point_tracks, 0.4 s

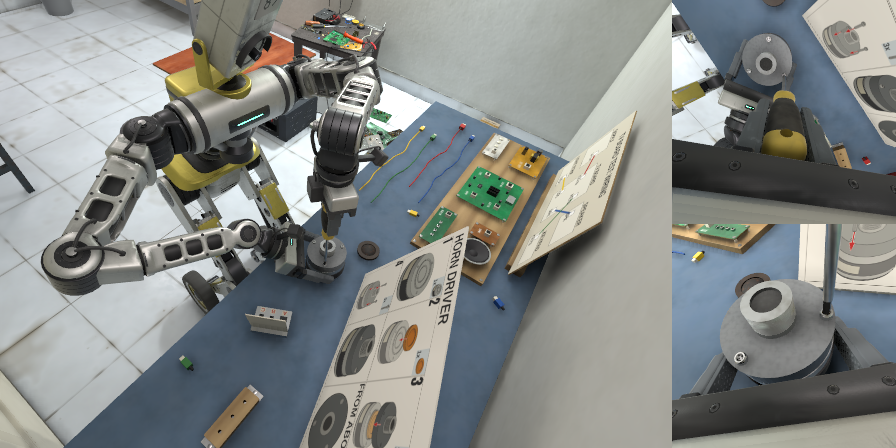R -24 86 881, 81 31 50, 9 77 -63, 92. L -12 -4 712, -10 63 77, 28 76 -59, 32. Base. Camera 1538, 10 -63 -77
0: (279.6, 245.1, 0.821)
1: (323.0, 240.3, 0.916)
2: (326.4, 280.1, 0.846)
10: (334.8, 174.4, 0.620)
11: (332.4, 231.2, 0.697)
12: (325.0, 210.6, 0.727)
base: (0.000, 0.000, 0.000)

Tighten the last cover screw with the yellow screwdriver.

0: (279.6, 245.2, 0.821)
1: (323.0, 241.0, 0.915)
2: (326.4, 279.3, 0.847)
10: (335.4, 174.5, 0.623)
11: (322.3, 225.9, 0.705)
12: (335.1, 215.3, 0.725)
